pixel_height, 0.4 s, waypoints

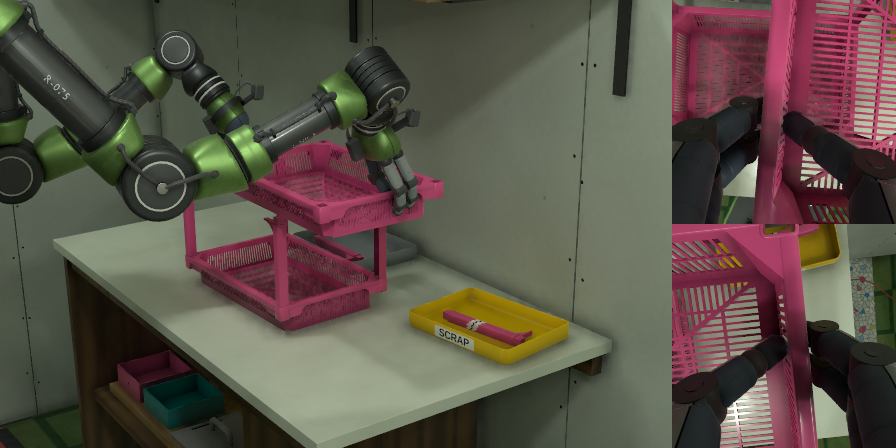R 90 485 1587, 33 93 16, 53 -4 -85, 0, tips 0 -6 145, 12 8 147, -12 8 146. L -152 485 1810, 36 89 27, 55 2 -83, 0, tips 0 7 145, 12 -8 147, -12 -7 146. Base. Camera 758, -1 31 95, 100 2 0

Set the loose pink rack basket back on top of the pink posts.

R351174271501495499500t500514493i500484493m500488495 L220147270501496500501t500486493i500516492m500510496 B500500500
